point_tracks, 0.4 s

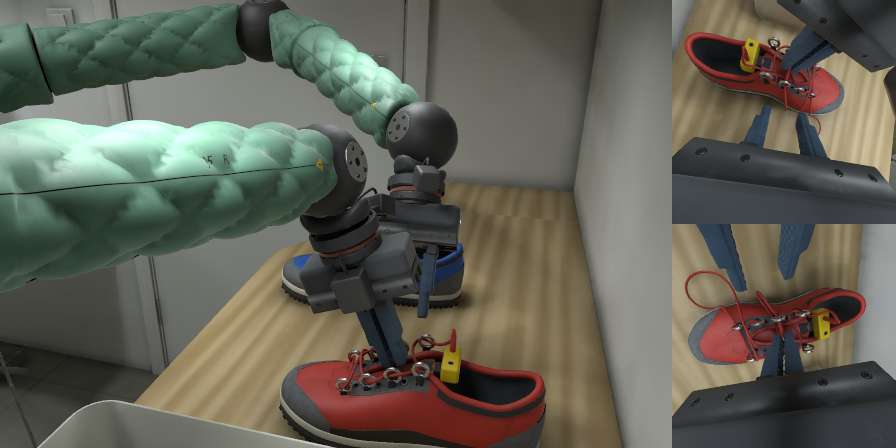R 59 135 614, 35 89 29, 90 -24 -36, 4. L 78 95 687, -13 97 -19, -97 -9 24, 36. Base. Camera 467, -1 -92 -38
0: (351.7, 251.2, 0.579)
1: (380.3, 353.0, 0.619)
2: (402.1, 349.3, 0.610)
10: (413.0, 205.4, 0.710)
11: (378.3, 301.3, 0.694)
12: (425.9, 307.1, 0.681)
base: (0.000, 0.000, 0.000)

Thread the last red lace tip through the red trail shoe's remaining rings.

0: (352.2, 255.0, 0.560)
1: (383.8, 354.5, 0.607)
2: (402.3, 351.5, 0.600)
10: (413.0, 205.2, 0.709)
11: (378.2, 301.2, 0.693)
12: (425.9, 307.0, 0.680)
